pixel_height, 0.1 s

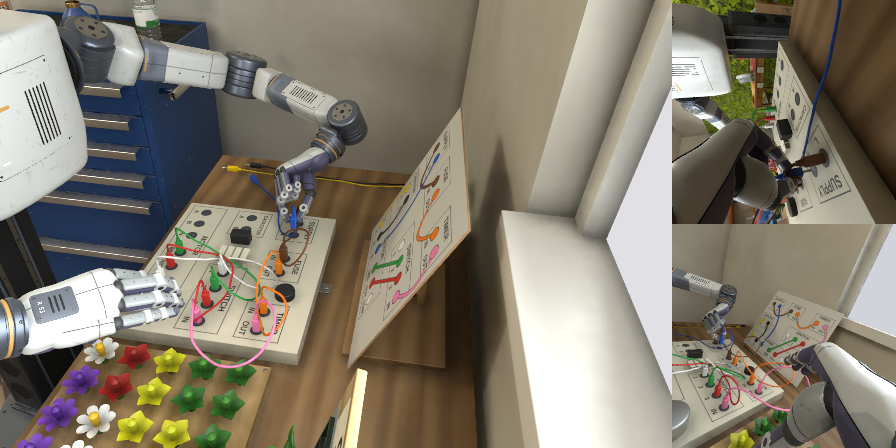R -251 474 449, 23 83 52, 83 -44 34, 96, tips 15 -12 123, 21 106 124, 4 106 125, -13 107 122, -28 104 102. L -73 589 820, -1 66 -75, 100 2 1, 1, tips 15 -35 124, 16 -57 125, 7 -45 62, -10 -44 56, -22 -42 51. Base. Camera 661, 1 60 80, 100 -2 0

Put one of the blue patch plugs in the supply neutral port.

R128310187t500500500i500500500r500500500 L292217066500500500499t502487496i502513495m500500500r500500500l500500500 B500500500
